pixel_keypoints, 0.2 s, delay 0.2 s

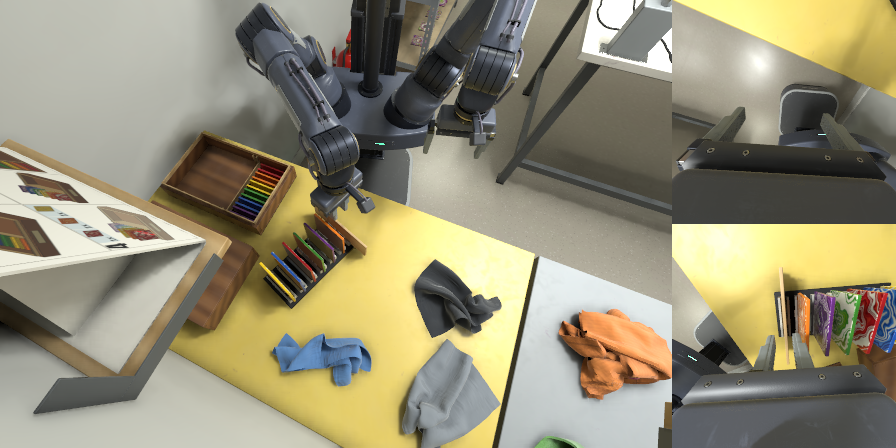R 5 -32 745, 4 42 91, -69 67 -28, 24. L 280 -179 762, 4 42 91, -99 -13 10, 110. Base. Camera 801, -4 -42 -91

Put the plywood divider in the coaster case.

R499448528507478522496492525 L631335500587385500641393500
